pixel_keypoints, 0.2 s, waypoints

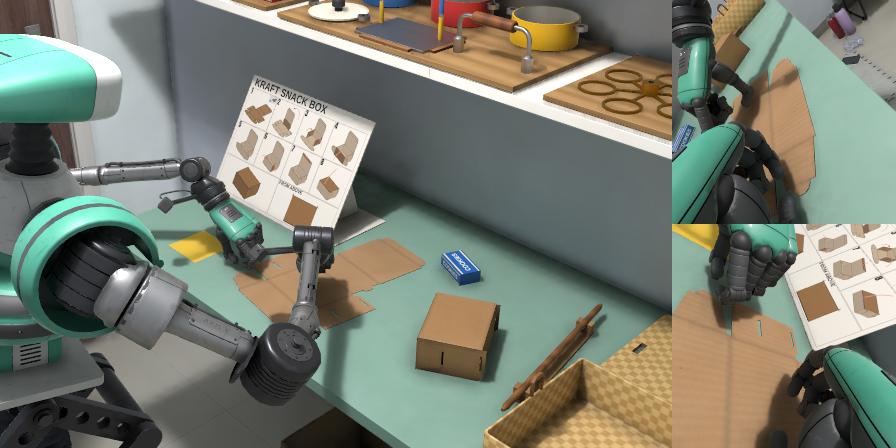R -51 121 1754, 9 79 61, -12 -60 79, 20, tips 17 22 106, 17 71 107, 6 44 74, -10 40 66, -21 39 60. L -194 88 1824, 14 84 52, -72 -27 64, 8, tips 17 -30 106, 18 -64 108, 6 -43 75, -10 -40 67, -22 -39 59. Base. Camera 984, 0 -87 -49

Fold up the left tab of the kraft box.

R467519500475600499473577502t501500500i500500500m500500500r500500500l500500500 L393493501401563501410569501t500500500i500500500m500500500r499500499l501500500 B500501500
